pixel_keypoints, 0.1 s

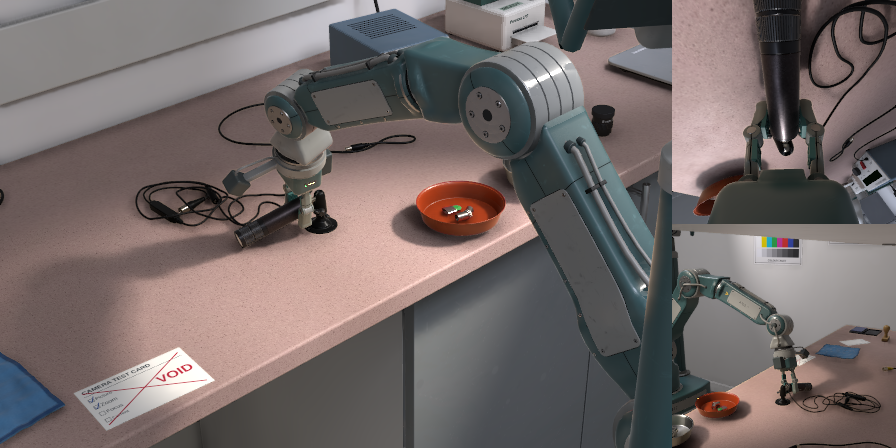R -52 -18 1531, -4 64 76, -51 -67 54, 24. Camera 1747, -4 -86 -50

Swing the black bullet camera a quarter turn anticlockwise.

R469398501471502502456478497
